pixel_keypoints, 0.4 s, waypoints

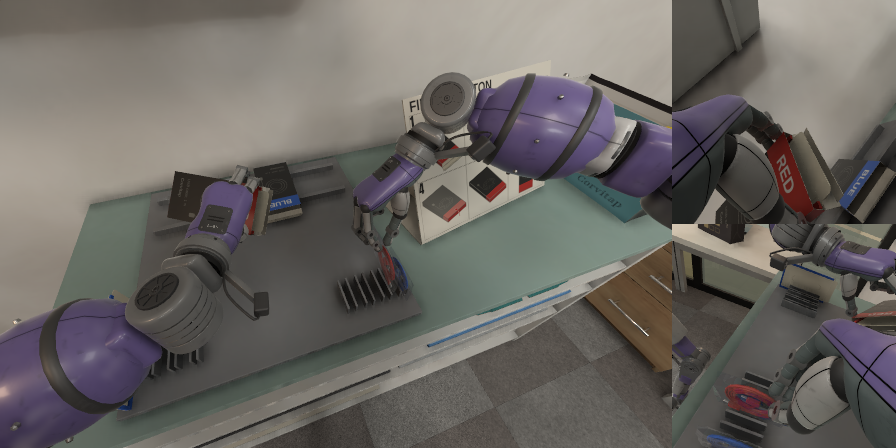R 76 28 452, 9 83 56, -96 22 -17, 4, tips 15 37 124, 24 55 125, 6 56 125, -10 42 56. L -158 -27 470, -15 -9 99, -19 98 6, 82, tips 14 2 125, 23 -95 126, 6 -95 126, -10 -43 56. Base. Head -19 49. Camera 487, 0 -65 -76

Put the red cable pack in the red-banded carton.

R539391461547502445536503454t502517494i498491496m500491495r500500500 L392479502405512500413438503t500483501i499509501m500506500r500500500 B500500500 E500497
